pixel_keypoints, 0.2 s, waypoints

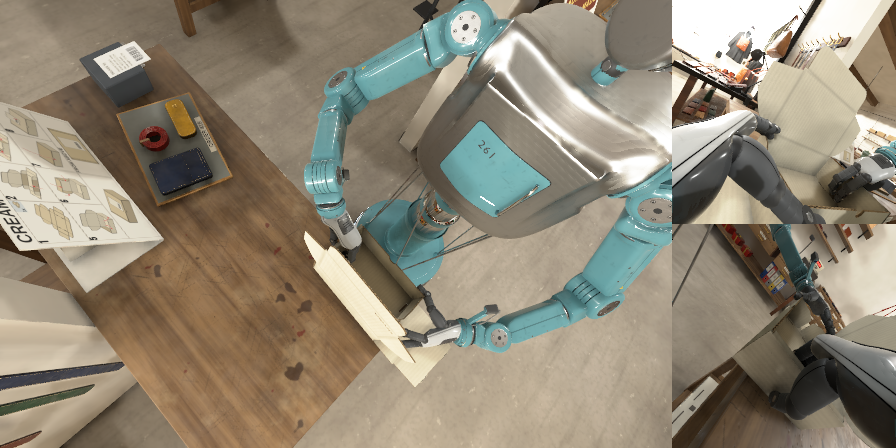R 8 63 839, -24 49 84, 67 71 -22, 15, tips 15 33 123, 21 64 124, 4 64 124. L 158 196 767, -74 -62 28, 66 -56 50, 96, tips 19 22 117, 21 -116 120, 4 -115 119. Base. Camera 822, 16 -34 -93

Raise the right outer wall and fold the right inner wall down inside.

R512497500498530496505539499t502519493i499485495m500492497 L607678504579599503552650505t501500500i500498497m497502501
